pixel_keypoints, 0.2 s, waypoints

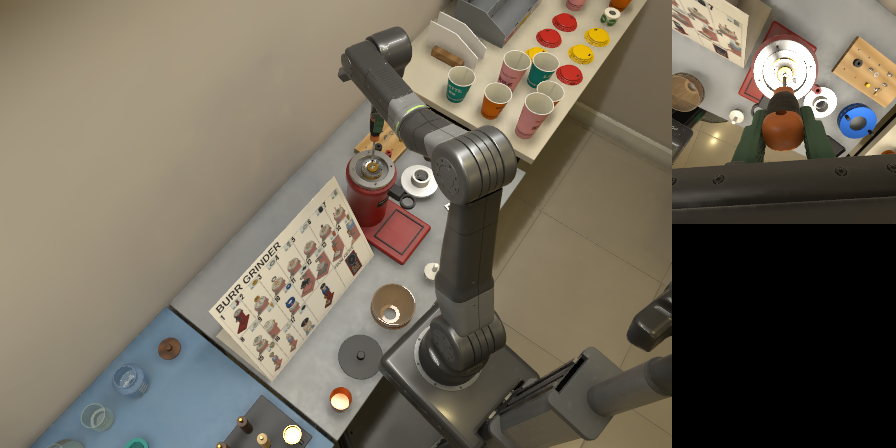R 100 -244 1266, -3 47 88, 3 -88 47, 31. Base. Camera 1450, 3 -47 -88

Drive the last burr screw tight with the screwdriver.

R544296498541353505538344492 B500500500
